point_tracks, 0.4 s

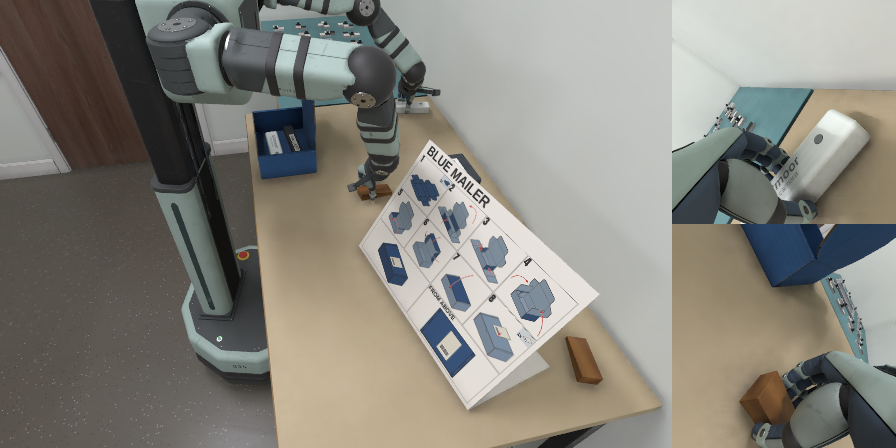R 90 -90 1098, 15 66 73, -33 -67 67, 33, tips 13 16 105, 17 62 106, 3 62 106, -11 62 103. L 246 -414 1410, 0 60 80, -4 80 -59, 34, tips 13 -15 105, 18 -62 106, 4 -61 105, -10 -61 102. Base. Camera 1511, 1 -70 -71
0: (363.9, 155.4, 1.010)
1: (371.8, 196.1, 1.080)
2: (364.4, 184.0, 1.116)
3: (0.013, 0.016, 0.105)
4: (0.017, 0.062, 0.106)
5: (0.003, 0.062, 0.106)
6: (-0.011, 0.062, 0.103)
10: (410.5, 74.4, 1.313)
11: (405.8, 109.9, 1.394)
12: (404.8, 100.2, 1.426)
13: (0.013, -0.015, 0.105)
14: (0.018, -0.062, 0.106)
15: (0.004, -0.061, 0.105)
16: (-0.010, -0.061, 0.102)
base: (0.000, 0.000, 0.000)

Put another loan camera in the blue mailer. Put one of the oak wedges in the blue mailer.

0: (363.8, 155.5, 1.010)
1: (370.5, 194.0, 1.087)
2: (365.6, 186.0, 1.110)
3: (0.016, 0.048, 0.092)
4: (0.017, 0.044, 0.101)
5: (0.003, 0.053, 0.103)
6: (-0.010, 0.054, 0.102)
10: (410.4, 74.4, 1.313)
11: (405.6, 108.3, 1.399)
12: (404.9, 101.7, 1.421)
13: (0.016, -0.048, 0.093)
14: (0.017, -0.044, 0.100)
15: (0.004, -0.055, 0.103)
16: (-0.010, -0.056, 0.102)
